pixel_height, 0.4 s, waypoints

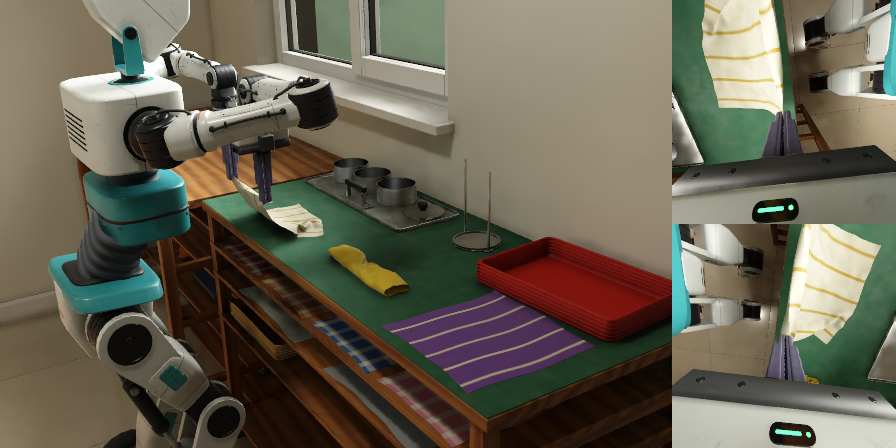R -200 578 1739, 0 100 1, 87 0 49, 1. L -305 581 1942, 0 100 0, -87 0 -49, 2. Base. Camera 702, -2 35 94, 100 5 0

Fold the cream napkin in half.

R261202110500500500499 L228178111500500500498 B500500500
